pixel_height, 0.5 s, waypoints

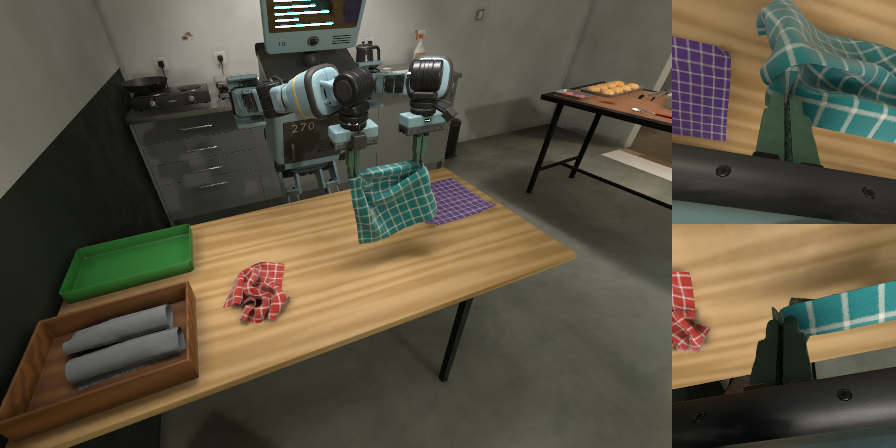R 29 381 759, -2 100 5, 94 0 34, 2. L 214 383 829, 1 100 -5, -93 -1 -36, 3. Base. Camera 681, -2 59 81, 100 4 0

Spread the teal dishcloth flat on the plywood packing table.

R352169299500500500499 L417156298500500500501
